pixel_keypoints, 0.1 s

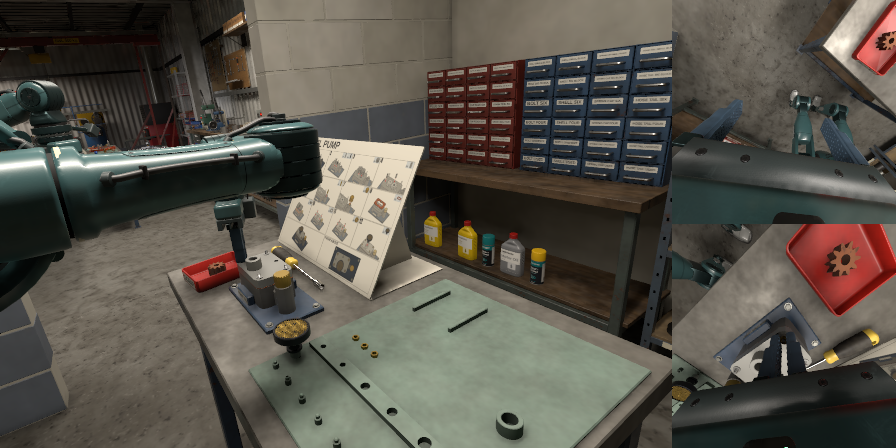R -193 62 788, 10 94 33, -14 -31 94, 9. L -566 -57 842, 10 94 32, 81 11 -57, 110. Base. Camera 376, -10 -94 -33

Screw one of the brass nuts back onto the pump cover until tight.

R393458500402546506407540494 L221376500 B500500500
